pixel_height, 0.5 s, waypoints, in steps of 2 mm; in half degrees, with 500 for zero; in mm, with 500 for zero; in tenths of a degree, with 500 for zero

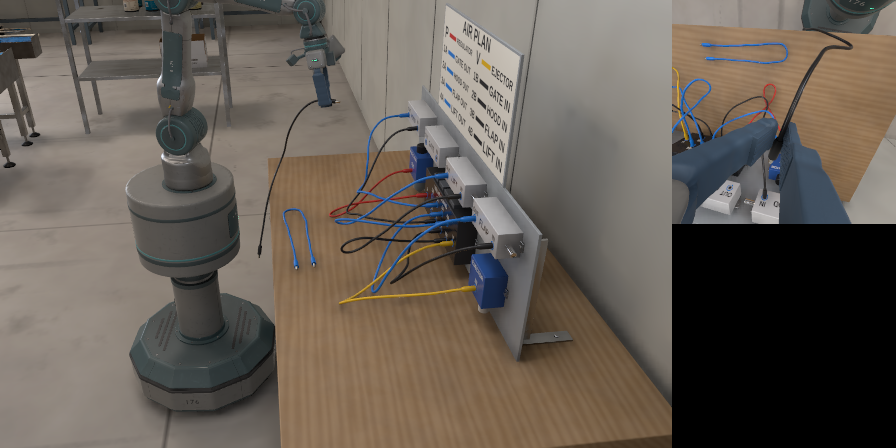R -35 561 1645, 15 98 -15, 9 14 99, 10. Base. Camera 1663, -1 50 87, 100 1 0

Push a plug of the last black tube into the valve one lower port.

R363151505494478496490 B500500500
